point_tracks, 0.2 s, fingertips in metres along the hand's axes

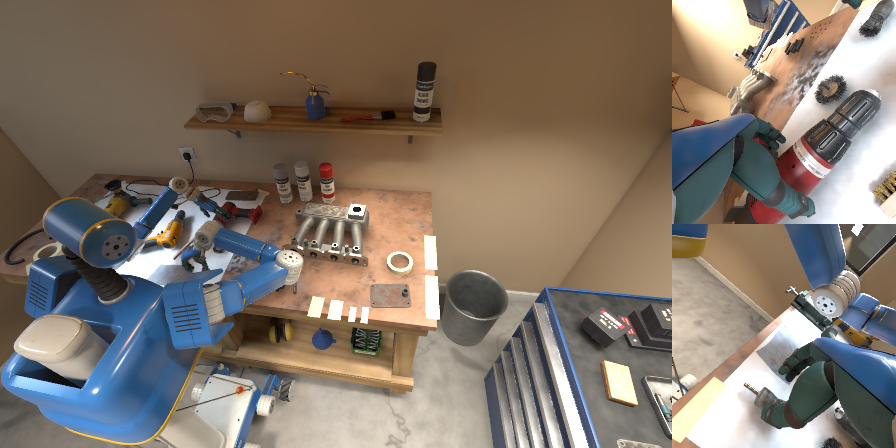R -561 185 1322, 6 76 64, -98 -6 16, 50, tips 15 15 124, 21 79 125, 4 79 125. L -560 -32 1532, 13 55 82, -95 -18 27, 86, tips 15 3 124, 21 -97 125, 4 -97 125. Base. Camera 1064, -7 -71 -70
0: (186.7, 247.3, 1.245)
1: (204.9, 269.2, 1.316)
2: (189.2, 267.7, 1.327)
3 thumb: (0.015, 0.015, 0.124)
4 index: (0.021, 0.079, 0.125)
5 middle: (0.004, 0.079, 0.125)
10: (204.3, 200.8, 1.433)
11: (206.7, 214.4, 1.546)
12: (225.7, 218.2, 1.517)
13 thumb: (0.015, 0.003, 0.124)
14 index: (0.021, -0.097, 0.125)
15 middle: (0.004, -0.097, 0.125)
base: (0.000, 0.000, 0.000)

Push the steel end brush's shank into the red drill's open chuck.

0: (188.9, 251.5, 1.259)
1: (206.8, 272.9, 1.331)
2: (191.2, 271.4, 1.342)
3 thumb: (0.015, 0.014, 0.124)
4 index: (0.021, 0.079, 0.126)
10: (206.8, 204.1, 1.452)
11: (209.0, 217.3, 1.565)
12: (227.8, 221.1, 1.536)
13 thumb: (0.015, 0.004, 0.124)
14 index: (0.021, -0.098, 0.125)
